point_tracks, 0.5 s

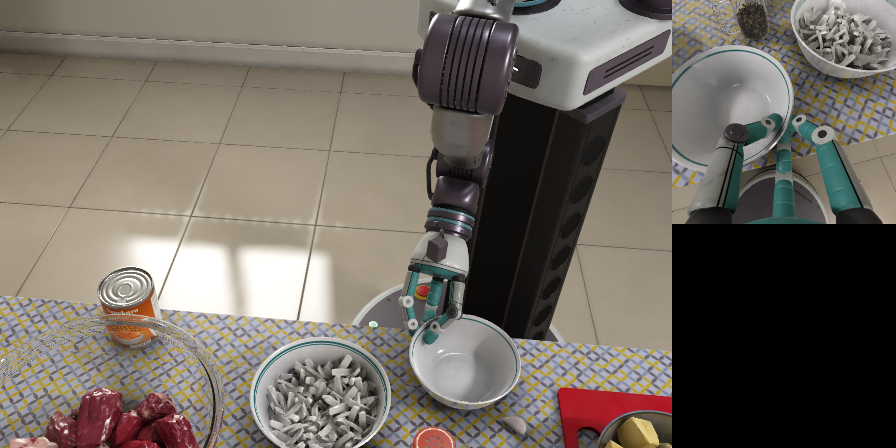R 108 136 865, -25 96 -12, -72 -10 69, 0, tips 0 -9 122, 4 2 122, -4 3 123. Camera 1462, 0 -75 -67
0: (444.3, 239.7, 0.879)
1: (428.4, 334.0, 0.858)
2: (415.5, 330.6, 0.872)
3: (0.000, -0.009, 0.122)
4: (0.004, 0.002, 0.122)
5: (-0.004, 0.003, 0.123)

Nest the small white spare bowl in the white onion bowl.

0: (442.7, 230.5, 0.859)
1: (438.6, 330.2, 0.824)
2: (399.8, 319.8, 0.865)
3: (0.000, 0.019, 0.102)
4: (-0.026, -0.016, 0.088)
5: (0.026, -0.015, 0.087)
